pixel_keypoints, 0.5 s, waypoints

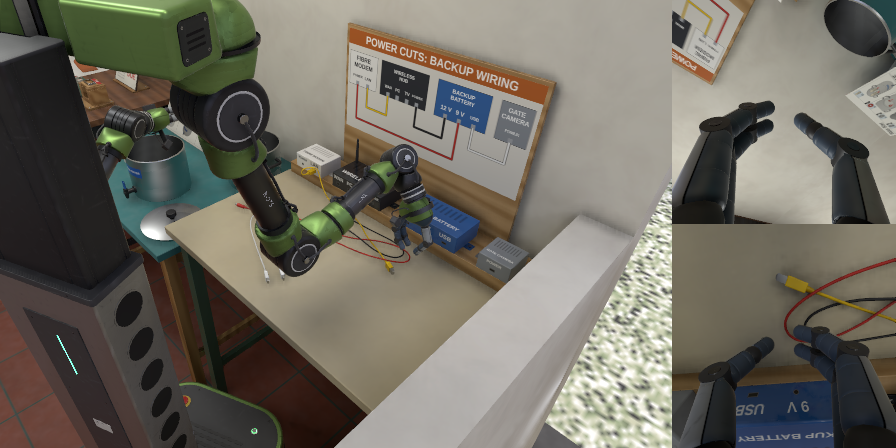R 196 58 1257, -2 80 60, -70 -45 56, 21, tips 0 -20 145, 12 19 147, -12 18 147. L -413 -324 1373, 67 -38 64, -66 7 74, 21, tips 0 20 146, 12 -19 147, -12 -19 147. Base. Camera 865, 2 -80 -61

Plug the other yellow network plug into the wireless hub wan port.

R575497521575554522565545518t500499500i500501500m500501500 L318345500352333502360326498t500500500i500500500m500500500 B500500500
